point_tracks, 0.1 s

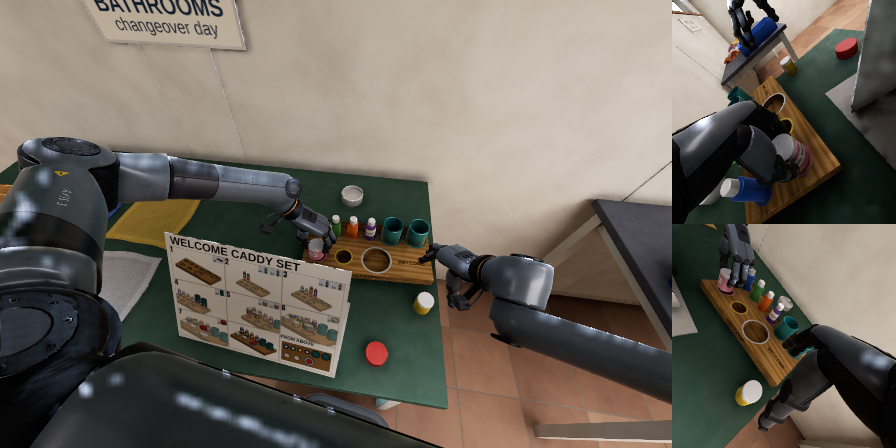R 241 129 624, 0 61 79, -29 -76 58, 96, tips 17 -13 122, 29 106 123, 6 107 125, -13 40 67. L -57 66 780, 0 63 78, -99 -12 9, 36, tips 17 -19 124, 26 -72 125, 6 -71 124, -14 -43 56. Base. Head 16 52. Camera 736, 0 -62 -79
0: (456.4, 251.0, 0.529)
1: (451.1, 301.0, 0.590)
2: (425.8, 257.4, 0.658)
3: (0.017, -0.013, 0.122)
4: (0.029, 0.106, 0.123)
5: (0.006, 0.107, 0.125)
6: (-0.013, 0.040, 0.067)
10: (313.1, 219.4, 0.687)
11: (306.1, 244.2, 0.783)
12: (325.0, 246.6, 0.778)
13: (0.017, -0.019, 0.124)
14: (0.026, -0.072, 0.125)
15: (0.006, -0.071, 0.124)
16: (-0.014, -0.043, 0.056)
base: (0.000, 0.000, 0.000)
head: (0.282, 0.907)

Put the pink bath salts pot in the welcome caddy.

0: (456.5, 251.1, 0.529)
1: (451.2, 301.1, 0.590)
2: (425.8, 257.4, 0.657)
4: (0.029, 0.106, 0.124)
6: (-0.014, 0.040, 0.067)
10: (313.0, 219.2, 0.687)
11: (308.5, 244.3, 0.782)
12: (322.4, 246.1, 0.778)
13: (0.018, -0.031, 0.122)
14: (0.026, -0.066, 0.124)
15: (0.006, -0.065, 0.123)
16: (-0.013, -0.043, 0.056)
